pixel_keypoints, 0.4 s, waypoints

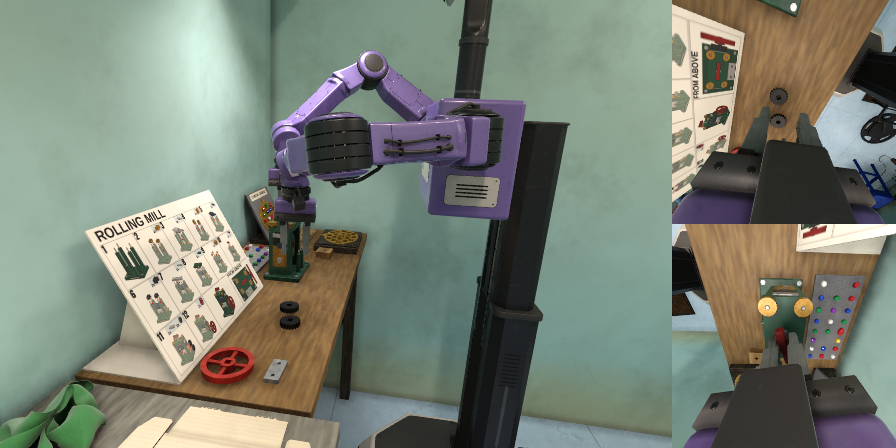R -148 -42 1135, -4 96 26, -100 -3 -6, 15. L -99 60 940, -4 97 26, 100 4 0, 40. Base. Camera 452, 4 -97 -25

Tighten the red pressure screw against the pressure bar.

R449417500453478498446477502 L460463502471536501446534501 B500500501
